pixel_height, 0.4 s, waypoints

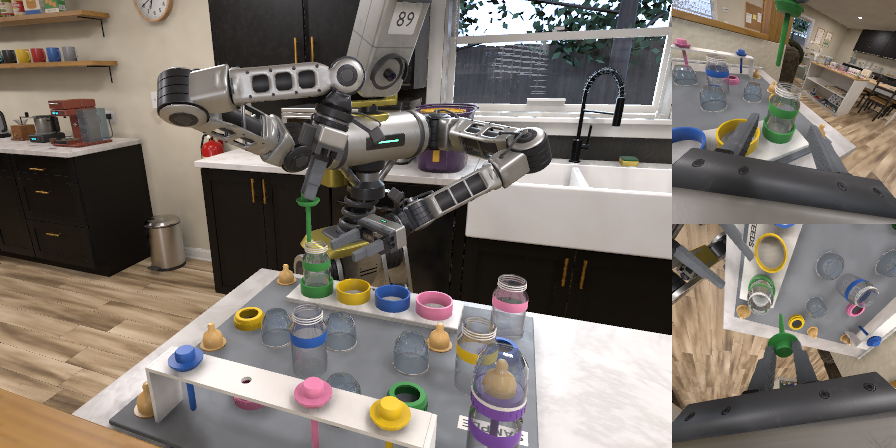R -53 204 776, -34 94 -8, 20 -1 -98, 24. L 16 356 857, -81 17 -56, -56 0 83, 68. Base. Camera 450, -1 33 94, 100 2 0

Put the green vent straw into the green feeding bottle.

R314189235501507500495 L346248095500500500500 B500500500
